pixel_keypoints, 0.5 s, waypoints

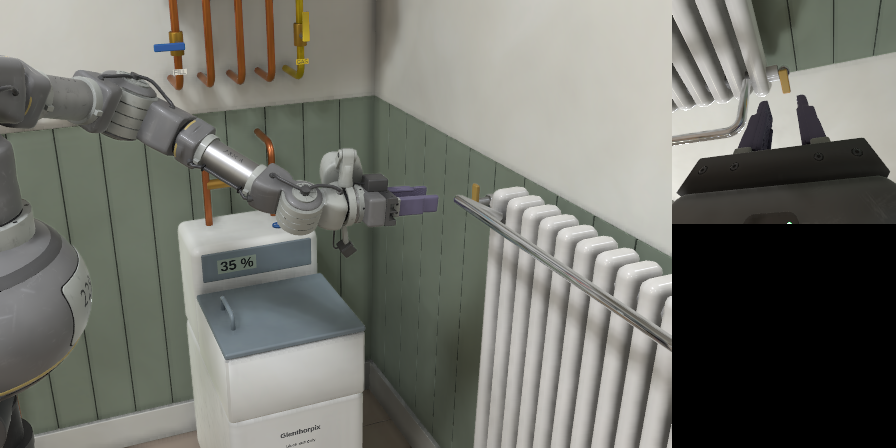R 151 -43 1327, 93 -8 35, -35 -37 86, 34. Camera 1386, -1 -92 -39

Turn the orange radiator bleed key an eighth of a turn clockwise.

R573473530642466527627450527
